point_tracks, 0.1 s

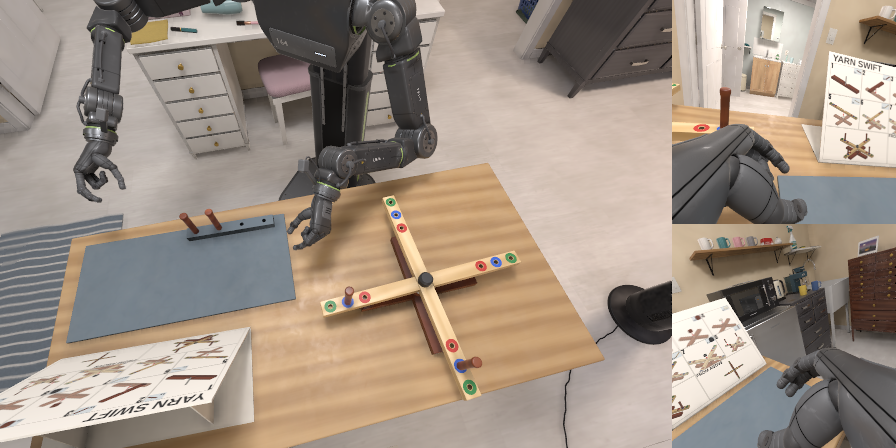R -524 -75 716, 50 84 20, -79 54 -30, 44, tips 12 11 104, 20 68 105, 5 68 105, -8 34 55, -17 33 50. L -96 33 716, -74 55 38, -37 -81 45, 19, tips 13 -18 104, 13 -61 105, 5 -37 62, -9 -34 55, -18 -33 49. Base. Camera 767, 1 -48 -88
0: (73.2, 144.1, 0.692)
1: (121.7, 183.6, 0.725)
2: (93.7, 197.7, 0.706)
3: (0.012, 0.011, 0.104)
4: (0.020, 0.068, 0.105)
5: (0.005, 0.068, 0.105)
6: (-0.008, 0.034, 0.055)
7: (-0.017, 0.033, 0.050)
10: (331.6, 207.6, 0.671)
11: (290.7, 230.5, 0.725)
12: (296.0, 244.5, 0.707)
13: (0.013, -0.018, 0.104)
14: (0.013, -0.061, 0.105)
15: (0.005, -0.037, 0.062)
16: (-0.009, -0.034, 0.055)
17: (-0.018, -0.033, 0.049)
base: (0.000, 0.000, 0.000)

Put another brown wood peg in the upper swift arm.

3: (0.012, 0.012, 0.104)
6: (-0.008, 0.034, 0.054)
10: (296.4, 197.4, 0.686)
11: (259.1, 215.5, 0.747)
12: (261.0, 229.2, 0.729)
14: (0.013, -0.060, 0.105)
